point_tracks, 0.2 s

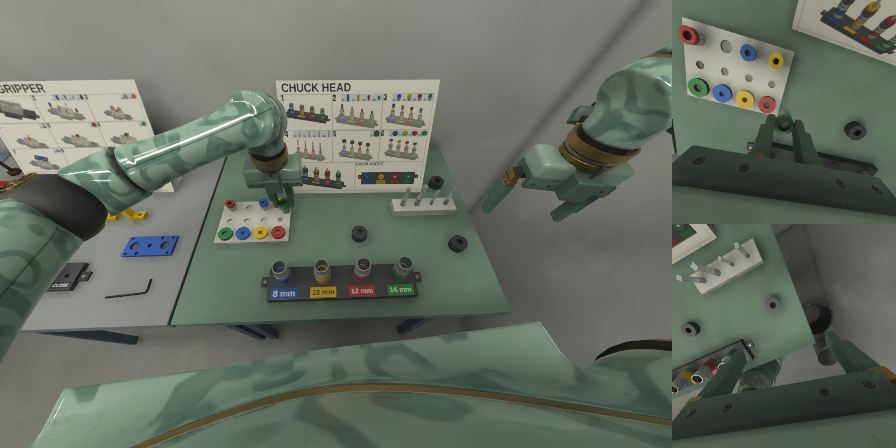R 341 -26 407, 1 54 84, 99 13 -10, 110. L -125 -54 533, 0 55 84, 100 -6 4, 25. Base. Camera 543, 0 -55 -84
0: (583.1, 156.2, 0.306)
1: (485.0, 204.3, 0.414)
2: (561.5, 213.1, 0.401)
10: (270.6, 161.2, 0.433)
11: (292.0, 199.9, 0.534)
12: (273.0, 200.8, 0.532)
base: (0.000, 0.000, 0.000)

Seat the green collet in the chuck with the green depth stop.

0: (583.4, 156.3, 0.307)
1: (485.1, 204.3, 0.414)
2: (561.6, 213.1, 0.401)
10: (293.5, 166.8, 0.412)
11: (309.6, 206.2, 0.513)
12: (293.4, 207.0, 0.512)
